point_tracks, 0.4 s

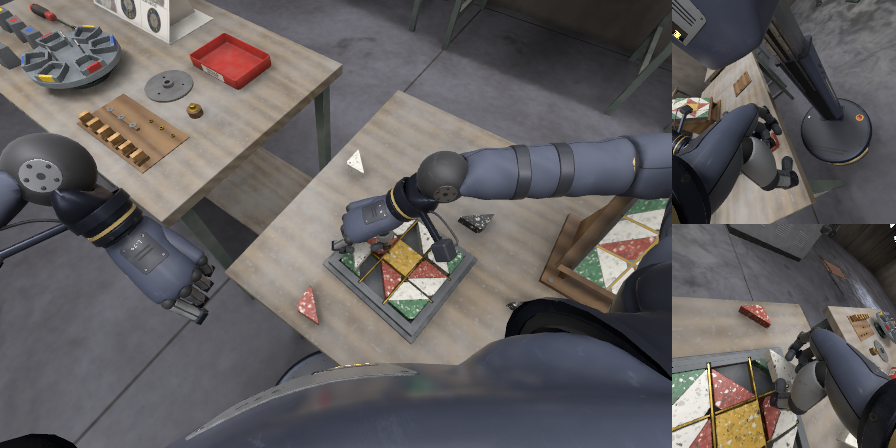R 49 51 599, 0 48 88, -99 10 -5, 18, tips 17 24 107, 17 68 108, 6 45 64, -10 43 57, -22 42 51. L -215 107 449, 0 48 88, -79 -54 30, 22, tips 16 -21 106, 17 -73 107, 6 -44 74, -10 -40 66, -21 -39 59. Base. Camera 612, 0 -48 -88
0: (366.2, 218.6, 0.493)
1: (370.3, 248.4, 0.600)
2: (350.9, 250.4, 0.598)
3: (0.017, 0.024, 0.107)
4: (0.017, 0.068, 0.108)
5: (0.006, 0.045, 0.064)
6: (-0.010, 0.043, 0.057)
7: (-0.022, 0.042, 0.051)
10: (140.6, 267.2, 0.344)
11: (176.8, 288.2, 0.455)
12: (195.6, 306.0, 0.443)
13: (0.016, -0.021, 0.106)
14: (0.017, -0.073, 0.107)
15: (0.006, -0.044, 0.074)
16: (-0.010, -0.040, 0.066)
17: (-0.021, -0.039, 0.059)
base: (0.000, 0.000, 0.000)

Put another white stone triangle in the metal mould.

0: (375.2, 223.6, 0.503)
1: (374.0, 253.0, 0.608)
2: (362.5, 253.3, 0.608)
3: (0.018, 0.036, 0.103)
4: (0.019, 0.057, 0.103)
10: (140.3, 267.0, 0.344)
11: (176.5, 288.0, 0.456)
12: (195.2, 305.8, 0.443)
13: (0.017, -0.021, 0.106)
14: (0.016, -0.073, 0.107)
base: (0.000, 0.000, 0.001)
